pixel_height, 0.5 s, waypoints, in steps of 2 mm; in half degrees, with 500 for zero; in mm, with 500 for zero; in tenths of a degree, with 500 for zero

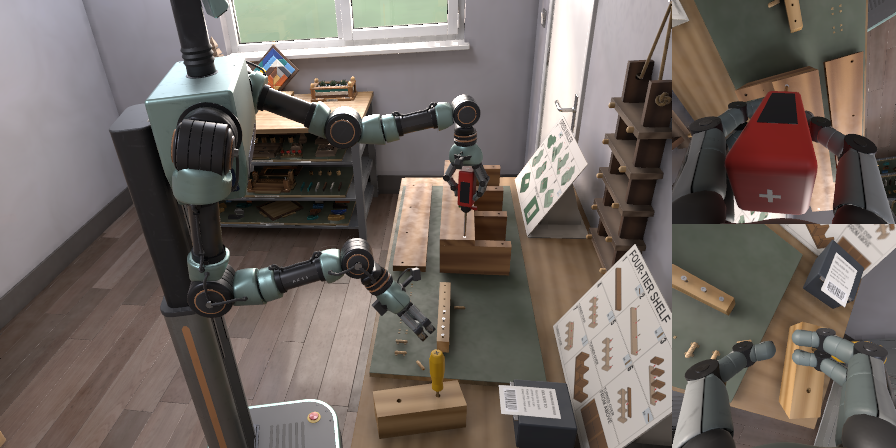R 117 821 888, 57 81 -15, 27 -36 -89, 16, tips 0 -17 129, 12 16 130, -12 16 130. L 295 704 1306, 3 100 -4, -87 4 50, 35, tips 0 24 143, 12 -28 146, -12 -27 146. Base. Camera 1784, -5 51 86, 100 10 0

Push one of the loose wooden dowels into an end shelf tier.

R422343456528555529499t500500501i500500501m500500501 L465188546500502500485t500467485i500530490m500529489 B500500500
